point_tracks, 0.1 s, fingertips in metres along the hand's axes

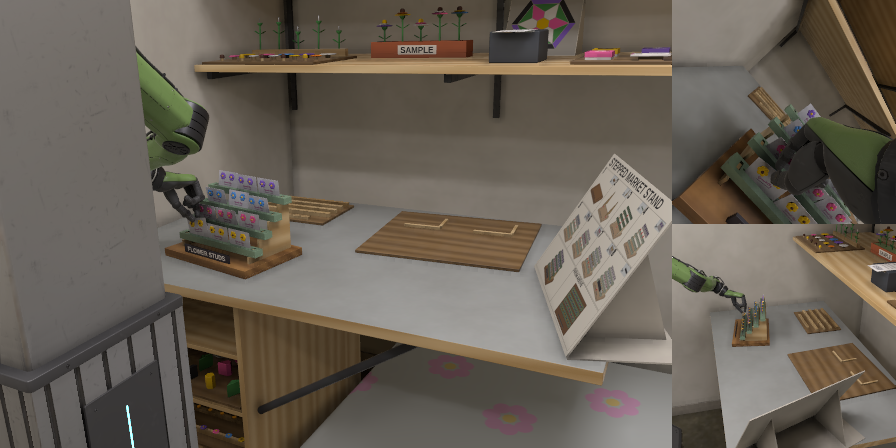R -349 -24 1629, 42 84 34, 50 -53 69, 0, tips 20 37 125, 21 57 126, 6 34 78, -10 33 67. Base. Camera 559, -3 -95 -30
0: (169.6, 171.4, 1.588)
1: (191.5, 215.5, 1.622)
2: (196.7, 211.3, 1.636)
3 thumb: (0.020, 0.037, 0.125)
4 index: (0.021, 0.057, 0.126)
5 middle: (0.006, 0.034, 0.078)
6 ring: (-0.010, 0.033, 0.067)
base: (0.000, 0.000, 0.000)

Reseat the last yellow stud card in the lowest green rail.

0: (170.7, 174.6, 1.590)
1: (191.9, 218.8, 1.623)
2: (197.3, 214.7, 1.637)
